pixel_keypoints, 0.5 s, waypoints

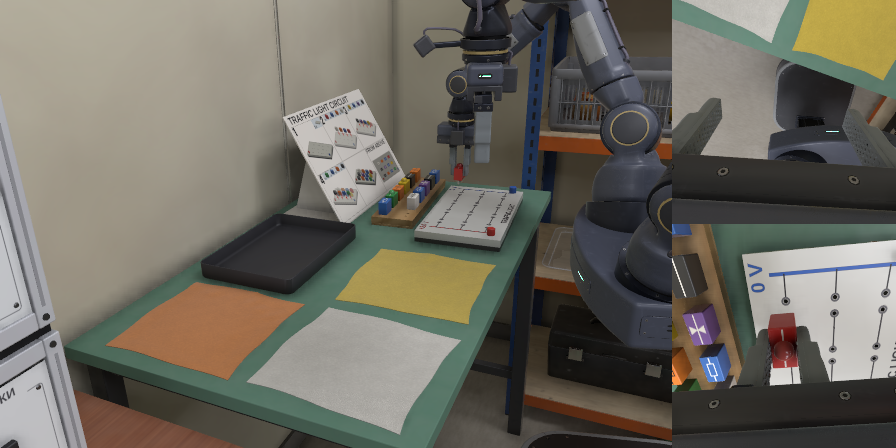R 318 -138 1551, 4 93 37, 91 11 -39, 21. L 216 -119 897, 5 93 37, 20 -37 91, 110. Base. Camera 550, -4 -93 -37

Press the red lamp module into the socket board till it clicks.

R624361508620428505627429510 L647256500642364500644396500 B500500500
